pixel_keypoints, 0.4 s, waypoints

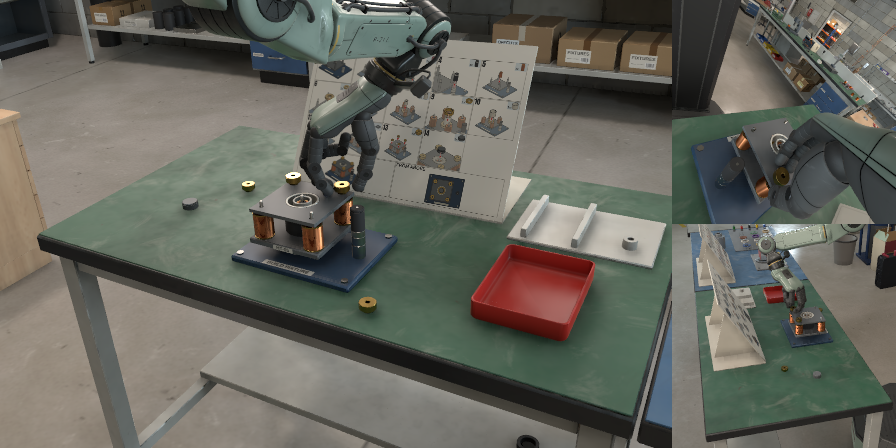R 10 -66 1082, 5 88 48, -100 6 0, 29, tips 20 32 148, 30 80 150, 8 80 150, -13 48 79. Base. Camera 565, -5 -88 -47

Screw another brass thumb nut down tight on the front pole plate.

R503328500519437497494437502t500506500i500493500m500495500r500500500 B500500500
